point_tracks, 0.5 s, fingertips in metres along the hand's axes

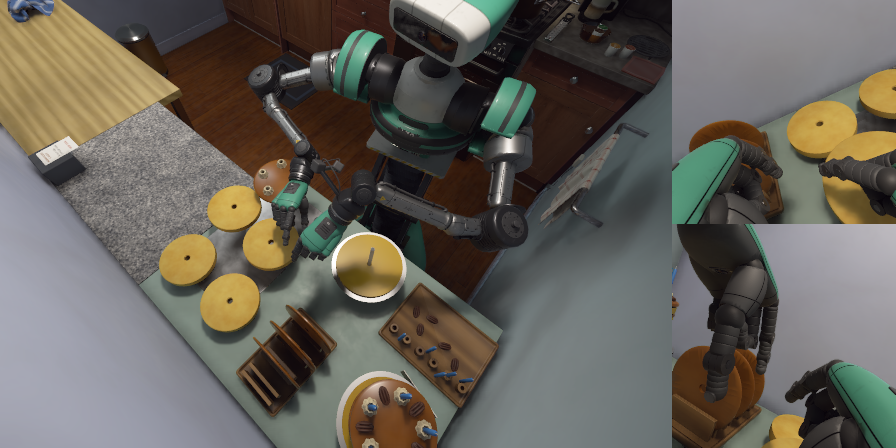R -106 26 811, 1 94 34, -41 32 -85, 56, tips 15 -1 125, 15 95 126, 6 43 74, -10 40 66, -22 39 60. L -68 50 757, -24 34 91, 63 -66 41, 56, tips 15 2 124, 15 -96 126, 7 -44 75, -10 -40 66, -21 -39 59. Base. Camera 887, 1 -50 -87
0: (292.2, 188.5, 0.770)
1: (302.0, 228.2, 0.844)
2: (286.9, 238.1, 0.779)
3 thumb: (0.015, -0.001, 0.125)
4 index: (0.015, 0.095, 0.126)
5 middle: (0.006, 0.043, 0.074)
6 ring: (-0.010, 0.040, 0.066)
7 little: (-0.022, 0.039, 0.060)
10: (316.2, 227.5, 0.648)
11: (317.4, 232.8, 0.773)
12: (296.7, 254.2, 0.742)
13 thumb: (0.015, 0.002, 0.124)
14 index: (0.015, -0.096, 0.126)
15 middle: (0.007, -0.044, 0.075)
16 ring: (-0.010, -0.040, 0.066)
17 little: (-0.021, -0.039, 0.059)
base: (0.000, 0.000, 0.000)

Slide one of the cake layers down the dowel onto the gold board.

0: (245.4, 190.8, 0.757)
1: (269.8, 220.4, 0.852)
2: (249.8, 236.8, 0.807)
4 index: (0.015, 0.096, 0.126)
5 middle: (0.006, 0.043, 0.073)
7 little: (-0.021, 0.039, 0.060)
10: (291.3, 245.3, 0.665)
11: (298.2, 244.3, 0.791)
12: (273.5, 261.8, 0.766)
15 middle: (0.006, -0.043, 0.074)
